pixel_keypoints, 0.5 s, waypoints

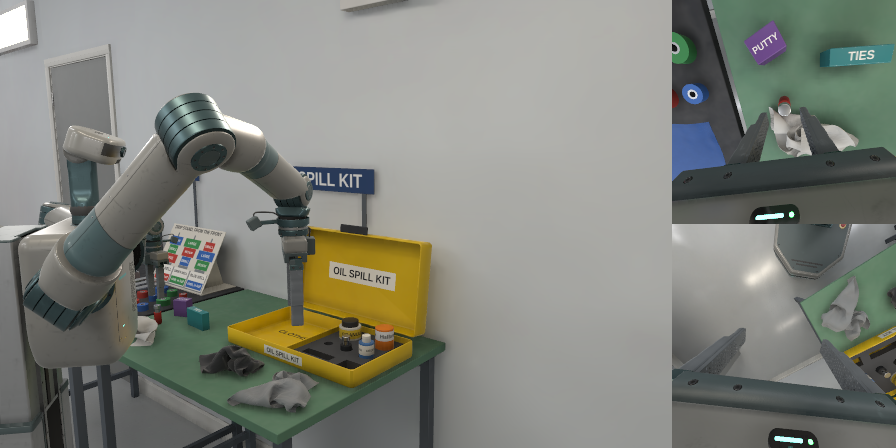R -88 185 1208, 1 99 16, -14 -16 98, 128. L -671 260 2079, 1 99 16, 75 10 -66, 54. Base. Camera 697, -1 -99 -16

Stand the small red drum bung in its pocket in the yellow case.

R457545500 L321583505327633507317628504 B500500500
